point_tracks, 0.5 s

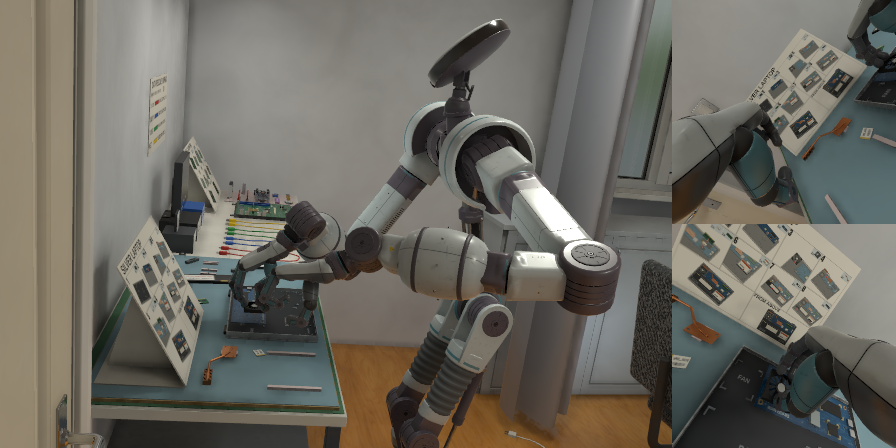R -217 201 1803, -11 96 25, -99 -9 -7, 34, tips 19 32 153, 34 83 155, 9 88 155. L -132 207 1477, -43 90 1, 90 43 -9, 24, tips 24 -27 133, 25 -89 135, 9 -54 92. Base. Camera 751, 11 -96 -25
0: (256.9, 255.7, 1.772)
1: (263.5, 299.3, 1.805)
2: (243.3, 297.6, 1.801)
3: (0.019, 0.032, 0.153)
4: (0.034, 0.083, 0.155)
5: (0.009, 0.088, 0.155)
10: (298.1, 268.1, 1.476)
11: (283.4, 322.2, 1.475)
12: (265.5, 313.4, 1.479)
13: (0.024, -0.027, 0.133)
14: (0.025, -0.089, 0.135)
15: (0.009, -0.054, 0.092)
base: (0.000, 0.000, 0.000)

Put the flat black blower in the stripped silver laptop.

0: (256.4, 261.7, 1.732)
1: (260.4, 306.0, 1.764)
2: (245.2, 304.8, 1.761)
3: (0.024, 0.057, 0.146)
4: (0.033, 0.072, 0.152)
5: (0.008, 0.076, 0.151)
13: (0.024, -0.028, 0.133)
15: (0.009, -0.054, 0.093)
